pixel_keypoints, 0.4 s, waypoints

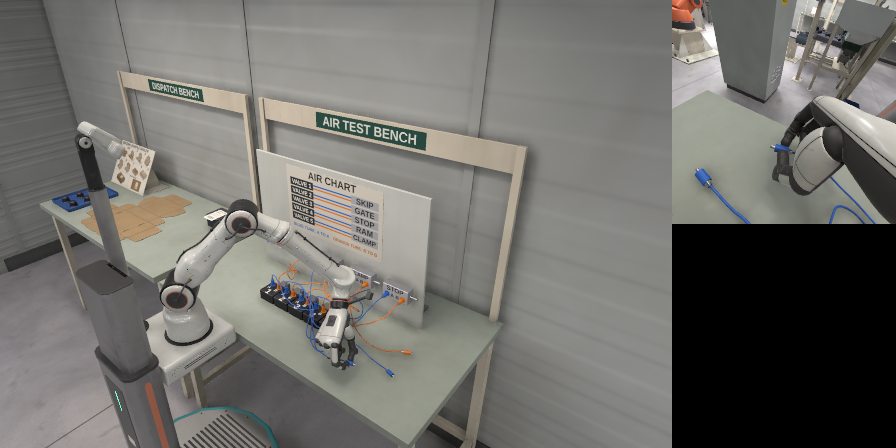R 43 483 1589, 32 91 24, -57 39 -72, 0, tips 24 50 154, 26 79 157, 9 64 88, -15 62 79, -32 60 71. Base. Camera 2063, -2 -89 -46

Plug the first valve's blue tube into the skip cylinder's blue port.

R495640497509682498506687497t502511496i501490495m500500500r500500500l501499501
